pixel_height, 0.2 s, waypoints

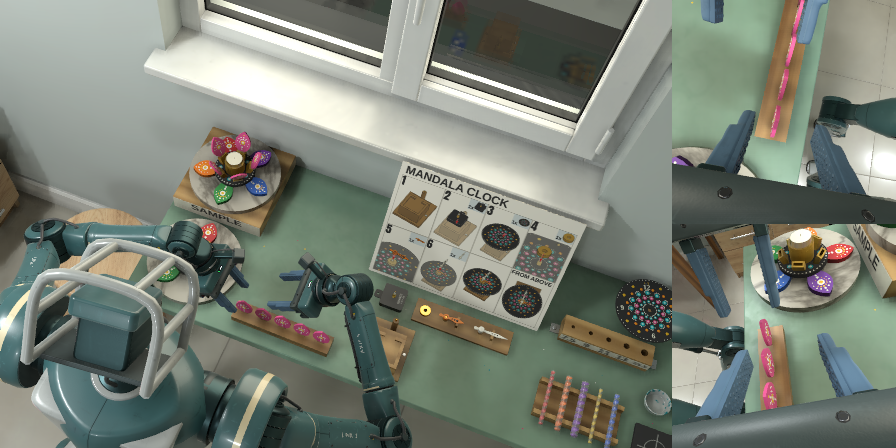R -16 1630 758, -73 64 26, 33 0 94, 62. L -110 1649 753, 48 86 -19, -36 -1 -93, 54. Base. Camera 1759, 6 87 50, 100 -7 0

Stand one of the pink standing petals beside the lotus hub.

R279290130 L238294111500502501500 B500500500
